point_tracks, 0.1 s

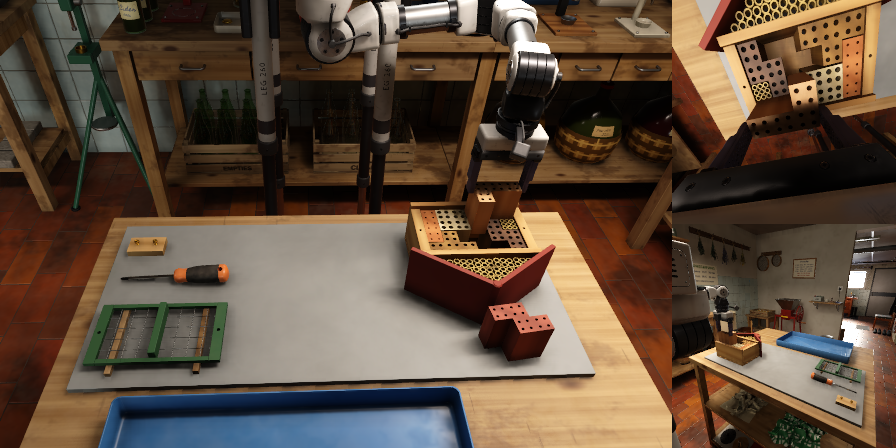R 302 -73 956, -3 73 68, -100 1 -5, 88. Base. Camera 754, 2 -74 -67
0: (513.0, 129.3, 0.875)
1: (524.2, 184.0, 0.959)
2: (467.6, 184.4, 0.953)
base: (0.000, 0.000, 0.000)

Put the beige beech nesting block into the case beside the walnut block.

0: (508.0, 144.8, 0.898)
1: (516.9, 197.1, 0.981)
2: (466.6, 197.4, 0.976)
